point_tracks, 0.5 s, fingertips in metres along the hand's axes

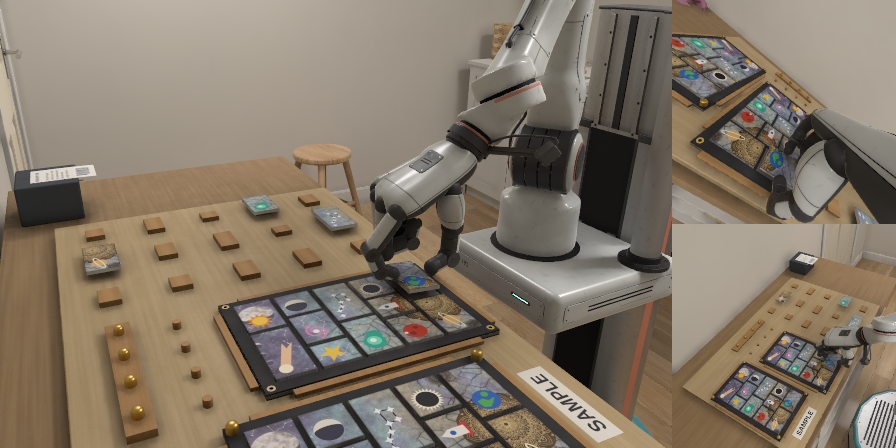R 103 76 867, -8 92 38, -91 9 -41, 26, tips 24 33 155, 24 96 157, 9 63 93, -14 59 82, -31 58 75. Base. Camera 442, 0 -92 -39
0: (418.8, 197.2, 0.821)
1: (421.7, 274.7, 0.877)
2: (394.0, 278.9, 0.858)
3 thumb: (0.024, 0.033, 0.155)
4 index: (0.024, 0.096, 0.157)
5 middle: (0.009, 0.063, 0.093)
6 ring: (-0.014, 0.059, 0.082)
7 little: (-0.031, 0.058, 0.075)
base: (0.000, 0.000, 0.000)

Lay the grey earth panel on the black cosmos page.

0: (418.0, 202.2, 0.824)
1: (416.3, 279.8, 0.876)
2: (398.0, 282.7, 0.864)
3 thumb: (0.024, 0.038, 0.153)
4 index: (0.025, 0.091, 0.155)
5 middle: (0.009, 0.062, 0.093)
6 ring: (-0.014, 0.060, 0.082)
7 little: (-0.030, 0.058, 0.075)
